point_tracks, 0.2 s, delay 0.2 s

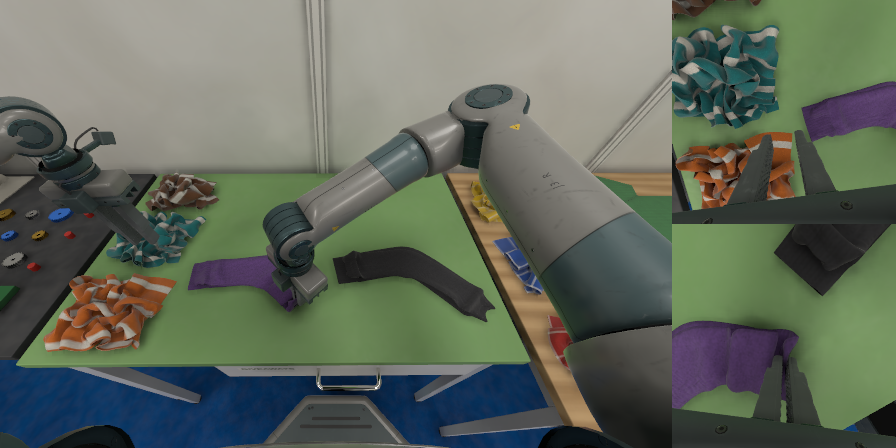R -84 171 583, -6 62 78, 70 59 -41, 6. L -429 30 554, 8 66 75, 100 -5 -6, 30. Base. Head 0 48. Camera 1371, 0 -67 -75
0: (296.1, 272.2, 0.489)
1: (295.7, 292.0, 0.588)
2: (302.9, 300.0, 0.577)
10: (100.4, 196.6, 0.464)
11: (153.3, 235.9, 0.552)
12: (131.9, 237.1, 0.555)
base: (0.000, 0.000, 0.000)
head: (0.001, 0.838)

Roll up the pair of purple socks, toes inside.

0: (287.6, 260.8, 0.492)
1: (293.8, 288.3, 0.583)
2: (301.0, 295.6, 0.569)
